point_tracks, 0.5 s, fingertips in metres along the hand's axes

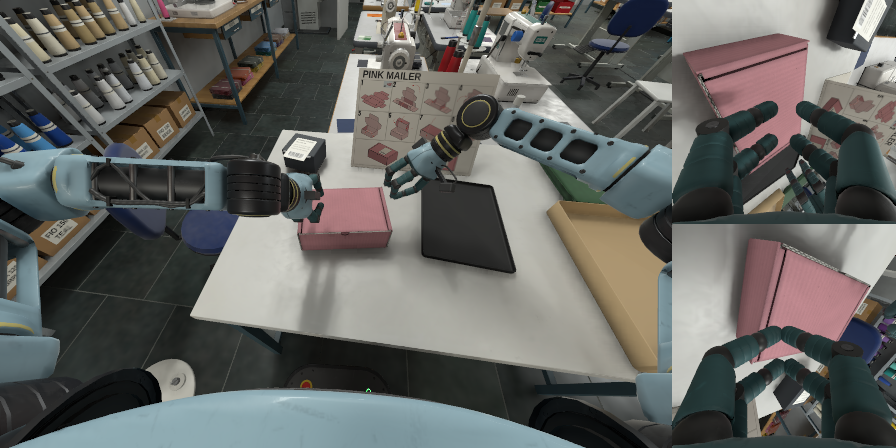R 139 -87 557, -58 48 66, -77 -6 -63, 0, tips 18 -9 128, 19 4 127, -19 6 128, -19 -6 128. L -54 -55 508, 24 -5 97, 1 -100 -5, 15, tips 18 18 130, 19 -13 129, -19 -14 129, -19 14 129. Base. Head 3 53. Camera 1331, 0 -60 -80
0: (432.7, 155.1, 0.478)
1: (393.4, 188.7, 0.563)
2: (388.5, 187.4, 0.551)
3 thumb: (0.018, -0.009, 0.128)
4 index: (0.019, 0.004, 0.127)
5 middle: (-0.019, 0.006, 0.128)
6 ring: (-0.019, -0.006, 0.128)
10: (287.8, 194.4, 0.392)
11: (311.3, 190.7, 0.507)
12: (311.3, 206.4, 0.509)
13 thumb: (0.018, 0.018, 0.130)
14 index: (0.019, -0.013, 0.129)
15 middle: (-0.019, -0.014, 0.129)
16 ring: (-0.019, 0.014, 0.129)
base: (0.000, 0.000, 0.000)
head: (0.056, 0.924)

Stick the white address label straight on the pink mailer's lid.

0: (411.8, 136.0, 0.475)
1: (386.1, 177.6, 0.569)
2: (380.2, 181.4, 0.546)
3 thumb: (0.018, -0.015, 0.132)
4 index: (0.019, 0.015, 0.131)
5 middle: (-0.019, 0.015, 0.131)
6 ring: (-0.019, -0.015, 0.131)
10: (255.5, 180.2, 0.430)
11: (284.9, 169.1, 0.538)
12: (284.9, 188.3, 0.548)
13 thumb: (0.018, 0.021, 0.131)
14 index: (0.019, -0.021, 0.131)
15 middle: (-0.019, -0.021, 0.131)
16 ring: (-0.019, 0.021, 0.131)
head: (0.057, 0.921)
